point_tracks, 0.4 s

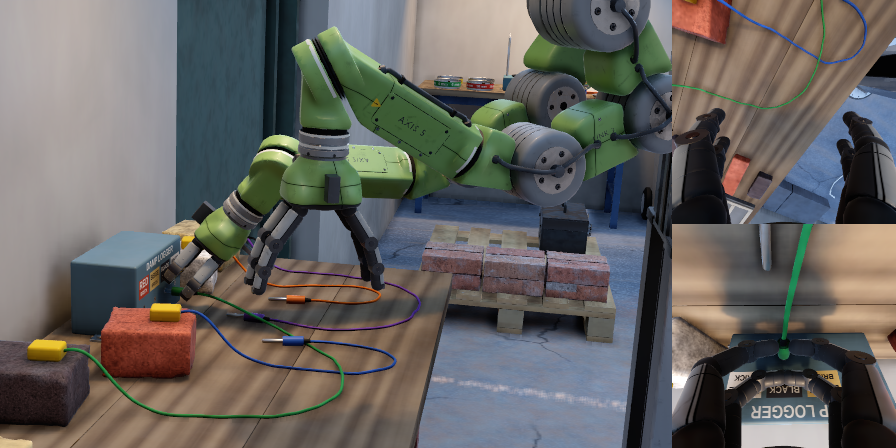R -244 97 1594, -64 72 26, -15 22 -96, 8, tips 19 -12 131, 18 12 131, -18 5 130, -18 -5 130. L -25 64 1252, -7 97 24, 95 -1 32, 126, tips 18 74 147, 18 -74 147, -18 -74 147, -18 74 147. Base. Camera 516, 4 -97 -23
0: (224.5, 230.2, 1.562)
1: (179.1, 283.7, 1.607)
2: (173.7, 288.8, 1.580)
3: (0.019, -0.012, 0.131)
4: (0.018, 0.012, 0.131)
5: (-0.018, 0.005, 0.130)
6: (-0.018, -0.005, 0.130)
10: (320.5, 179.1, 1.223)
11: (370.9, 274.5, 1.275)
12: (255.4, 278.3, 1.229)
13: (0.018, 0.074, 0.147)
14: (0.018, -0.074, 0.147)
15: (-0.018, -0.074, 0.147)
16: (-0.018, 0.074, 0.147)
base: (0.000, 0.000, 0.000)

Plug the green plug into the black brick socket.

0: (223.1, 230.1, 1.563)
1: (177.7, 283.2, 1.609)
2: (171.9, 288.7, 1.580)
3: (0.019, -0.013, 0.131)
4: (0.018, 0.014, 0.131)
5: (-0.018, 0.006, 0.130)
6: (-0.018, -0.006, 0.130)
10: (320.2, 179.2, 1.223)
11: (370.5, 274.6, 1.276)
12: (255.0, 278.4, 1.229)
